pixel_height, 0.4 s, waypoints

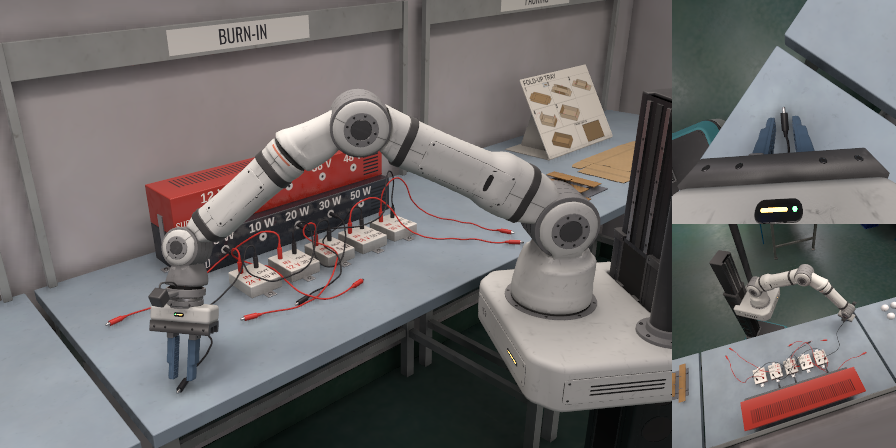R -297 678 951, -8 93 -37, -98 0 20, 23. Base. Camera 708, -1 39 92, 100 4 0

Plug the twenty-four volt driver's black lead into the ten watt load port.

R182380014500500500500 B500500500
